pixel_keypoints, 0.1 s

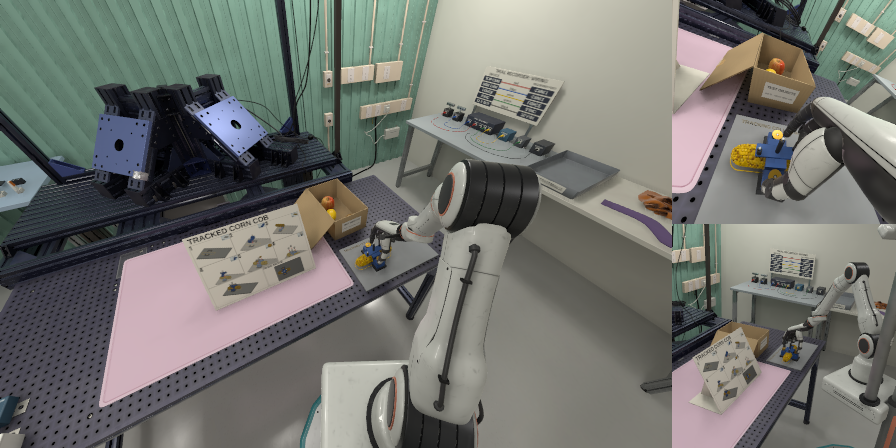R 173 110 974, -20 72 66, -18 -69 70, 64, tips 23 6 176, 21 121 178, 9 62 105, -14 58 94, -30 55 84. Base. Camera 848, 0 -71 -70

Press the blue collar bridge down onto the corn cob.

R547504495542544500536525490t506510500i500501500m499500501r500501499l500500500 B500500500
